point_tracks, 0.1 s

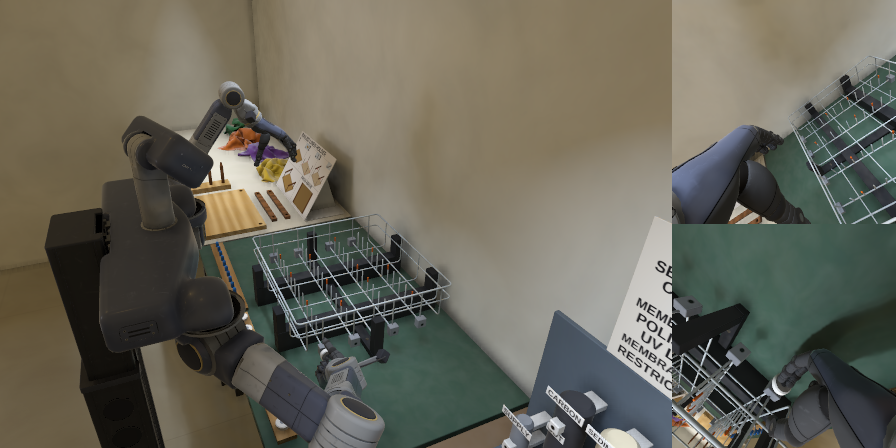R -21 330 1248, -38 -41 83, 17 85 50, 45, tips 15 16 124, 23 76 125, 6 77 124, -10 40 66, -21 39 59. L -187 -197 1488, -1 88 48, -92 18 -34, 96, tips 15 12 123, 21 -106 124, 4 -106 125, -13 -107 122, -28 -104 102. Base. Camera 986, 0 -88 -48
0: (345.0, 381.9, 1.148)
1: (324.6, 341.0, 1.232)
2: (329.0, 359.1, 1.264)
3: (0.015, 0.016, 0.124)
4: (0.023, 0.076, 0.125)
5: (0.006, 0.077, 0.124)
6: (-0.010, 0.040, 0.066)
7: (-0.021, 0.039, 0.059)
10: (272.3, 121.4, 1.431)
11: (256.1, 161.9, 1.468)
12: (292.3, 156.9, 1.508)
13: (0.015, 0.012, 0.123)
14: (0.021, -0.106, 0.124)
15: (0.004, -0.106, 0.125)
16: (-0.013, -0.107, 0.122)
17: (-0.028, -0.104, 0.102)
base: (0.000, 0.000, 0.000)

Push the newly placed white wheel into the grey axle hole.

0: (342.8, 379.3, 1.158)
1: (322.0, 337.9, 1.237)
2: (326.1, 355.6, 1.272)
4: (0.024, 0.078, 0.126)
5: (0.007, 0.078, 0.126)
10: (272.1, 121.5, 1.434)
11: (256.0, 162.0, 1.472)
12: (292.1, 157.0, 1.511)
base: (0.000, 0.000, 0.001)
